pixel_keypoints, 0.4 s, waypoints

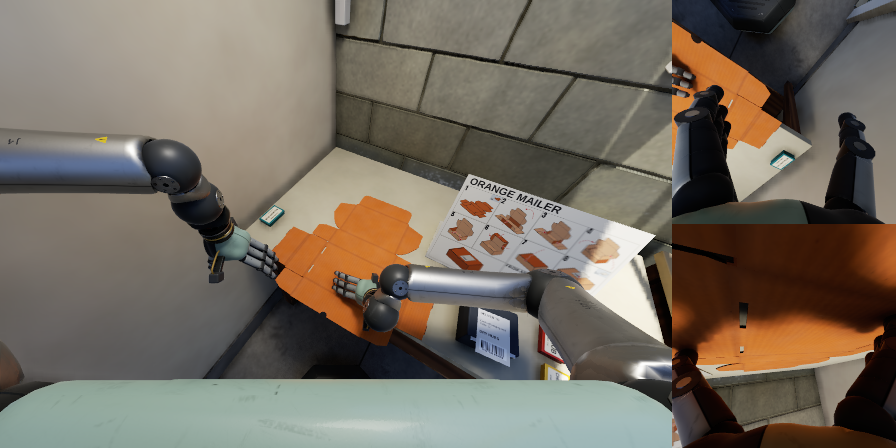R 100 193 722, 1 0 100, -99 -13 1, 126, tips 0 -103 124, 23 102 128, 0 102 129, -23 100 130. L -232 108 565, 1 62 78, -100 2 0, 126, tips 0 76 145, 23 -74 147, 0 -74 147, -23 -74 147. Base. Head 0 52. Camera 1494, 0 -62 -79

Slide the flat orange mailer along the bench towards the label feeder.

R535626471552609477507600475t500504503i500495504m500501500r500502499 L389522501379563500436561501
